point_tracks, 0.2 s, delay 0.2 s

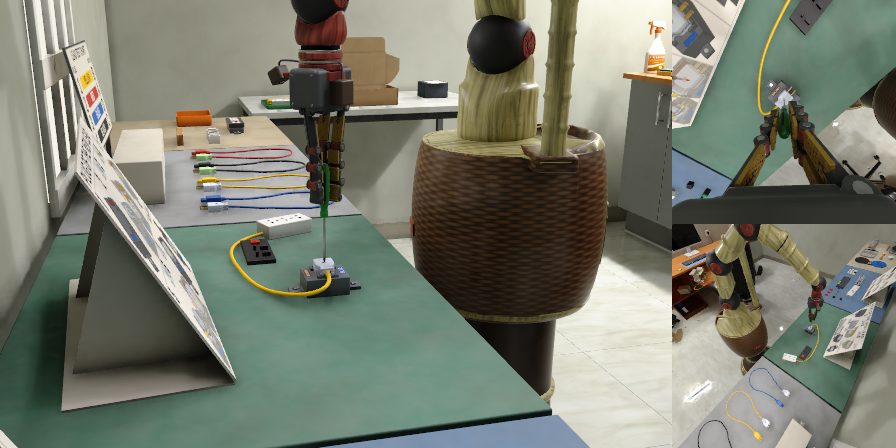R -21 -52 1082, 1 96 27, 56 -23 79, 15. Base. Camera 419, -1 -96 -29
0: (320.2, 107.6, 1.050)
1: (314.3, 190.5, 1.068)
2: (328.0, 186.0, 1.096)
base: (0.000, 0.000, 0.000)

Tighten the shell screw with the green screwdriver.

0: (321.7, 108.9, 1.051)
1: (313.2, 189.3, 1.083)
2: (331.1, 189.2, 1.084)
